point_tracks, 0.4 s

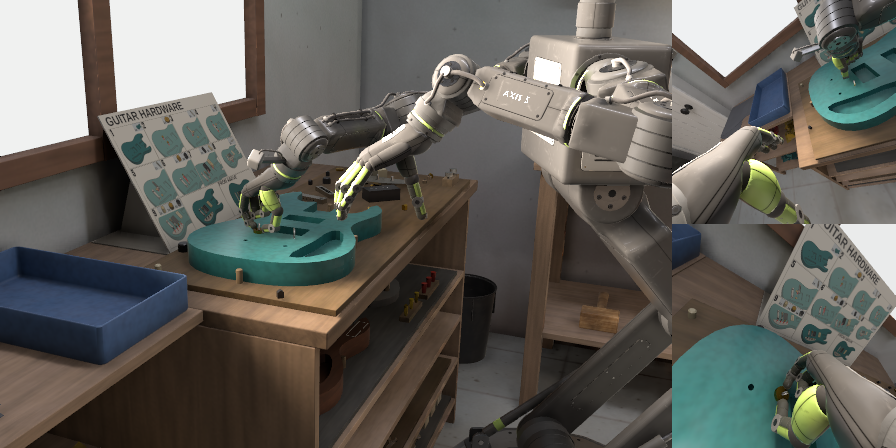R -145 16 1447, -2 96 29, -74 -21 65, 7, tips 17 31 106, 18 62 108, 7 45 64, -10 42 57, -22 41 52. L 70 -20 1136, -2 96 29, 100 4 -7, 96, tips 15 12 123, 21 -106 124, 4 -106 125, -13 -107 122, -28 -104 102. Base. Camera 496, 1 -96 -29
0: (258.8, 170.5, 1.412)
1: (264.4, 233.0, 1.438)
2: (254.9, 230.0, 1.456)
3: (0.017, 0.031, 0.106)
4: (0.018, 0.062, 0.108)
5: (0.007, 0.045, 0.064)
6: (-0.010, 0.042, 0.057)
7: (-0.022, 0.041, 0.052)
10: (384.3, 130.8, 1.100)
11: (420.1, 211.0, 1.132)
12: (343.2, 208.3, 1.139)
13: (0.015, 0.012, 0.123)
14: (0.021, -0.106, 0.124)
15: (0.004, -0.106, 0.125)
16: (-0.013, -0.107, 0.122)
17: (-0.028, -0.104, 0.102)
base: (0.000, 0.000, 0.000)

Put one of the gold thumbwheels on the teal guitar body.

0: (258.3, 170.7, 1.412)
1: (265.2, 233.5, 1.436)
2: (253.4, 229.7, 1.458)
3: (0.017, 0.026, 0.107)
4: (0.018, 0.067, 0.108)
6: (-0.010, 0.041, 0.058)
7: (-0.021, 0.041, 0.052)
10: (383.8, 131.1, 1.100)
11: (419.7, 211.3, 1.132)
12: (342.7, 208.6, 1.139)
